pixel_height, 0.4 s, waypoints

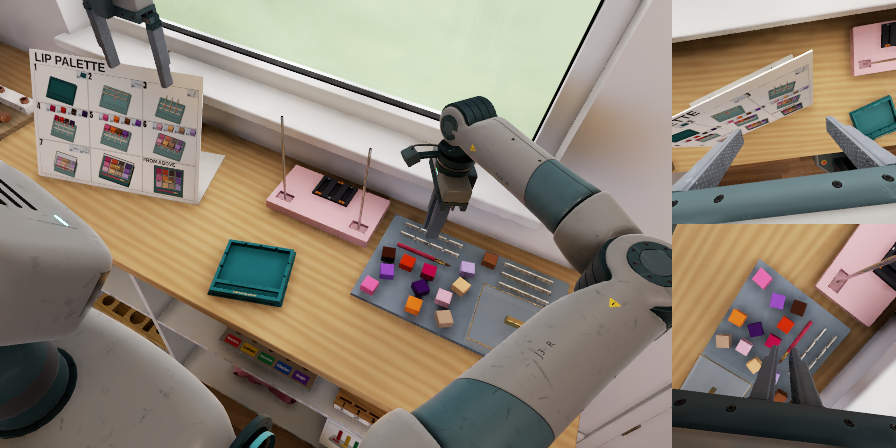R 235 675 584, 0 100 -1, -1 1 100, 17. L -370 497 821, 0 100 0, 89 0 -45, 128. Base. Camera 813, 4 76 65, 100 -6 0

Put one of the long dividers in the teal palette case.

R437217083501550499500 L138069316500500500500 B500500500
